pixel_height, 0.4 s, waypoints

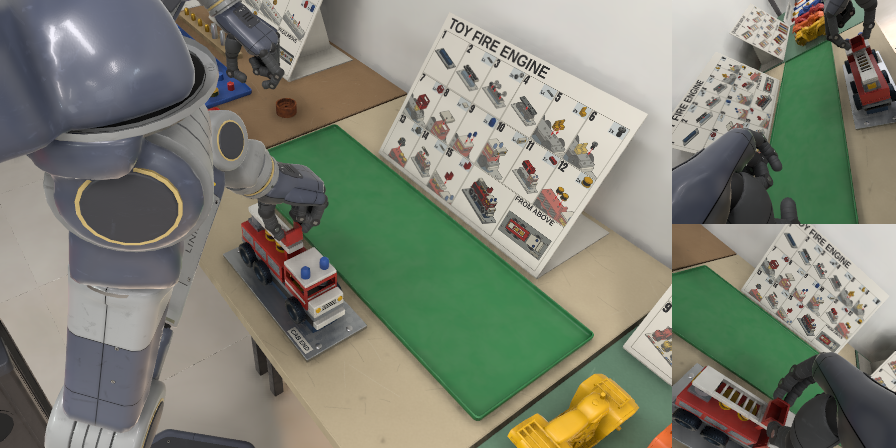R -59 597 636, -2 100 2, 81 0 59, 23, tips 15 27 124, 23 65 125, 6 65 125, -10 42 56, -22 42 51. L -138 557 953, 0 100 0, -90 0 44, 19, tips 16 -23 106, 17 -71 108, 6 -43 74, -10 -40 66, -21 -39 60. Base. Camera 748, 1 68 73, 100 -1 0

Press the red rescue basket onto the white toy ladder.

R290229144500500500485t501518495i499490497m500492497r500500500l501498501 L254086191500500500501t500500500i500500500m500500499r500500500l500500500 B501499500
